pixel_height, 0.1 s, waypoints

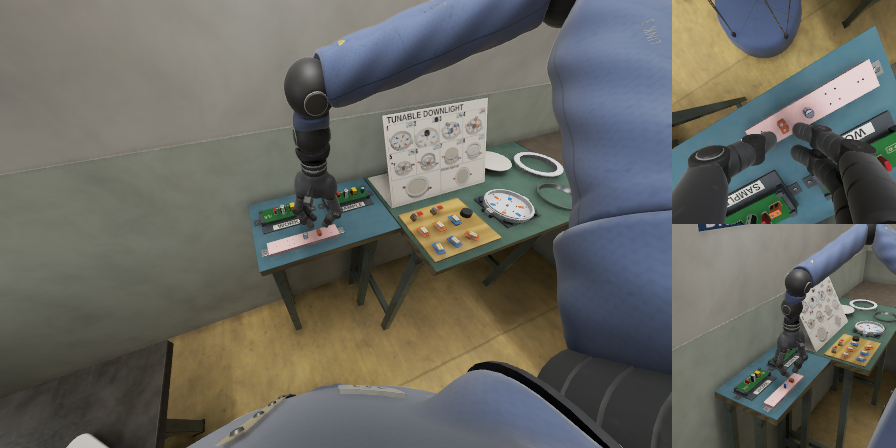R -53 487 454, -1 100 0, -97 -1 23, 18, tips 0 -21 176, 15 20 178, -15 20 178. Camera 555, 0 74 67, 100 0 0

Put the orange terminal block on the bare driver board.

R319222057499502500499t500500500i500500500m500499499
